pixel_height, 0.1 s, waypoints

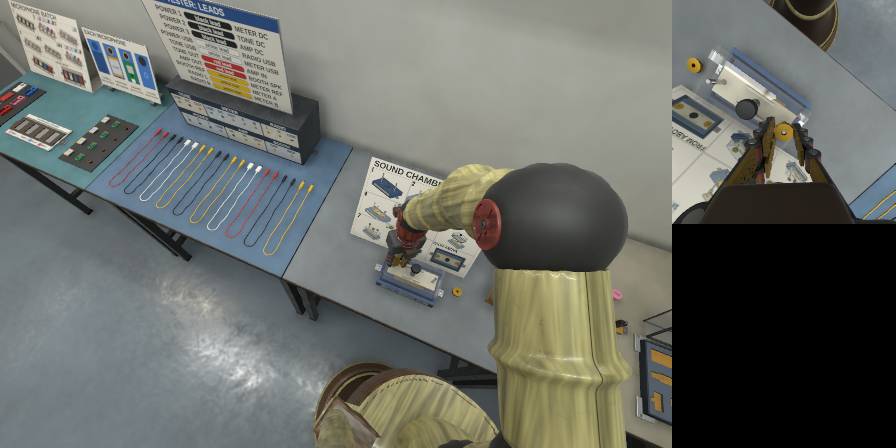R 187 869 340, 1 100 0, -97 1 -24, 27. Base. Camera 986, 0 88 47, 100 0 0

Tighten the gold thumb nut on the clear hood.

R395259117501500501510 B500501500
